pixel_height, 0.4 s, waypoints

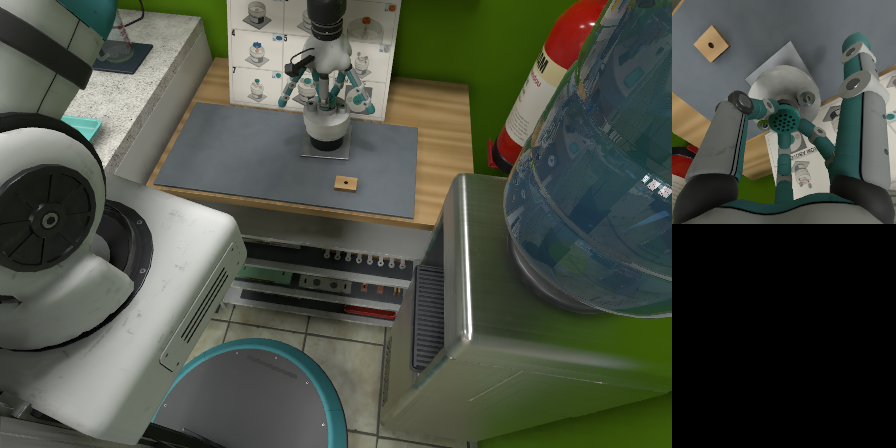R -11 558 708, -1 100 1, 9 -1 100, 33, tips 0 -23 146, 94 -30 144, 14 20 146, -14 21 146, -99 -33 140. Base. Camera 704, 1 83 55, 100 -2 0

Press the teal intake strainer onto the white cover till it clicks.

R326098139500500500485t500523486i500500500m487481488r512481488l500500500
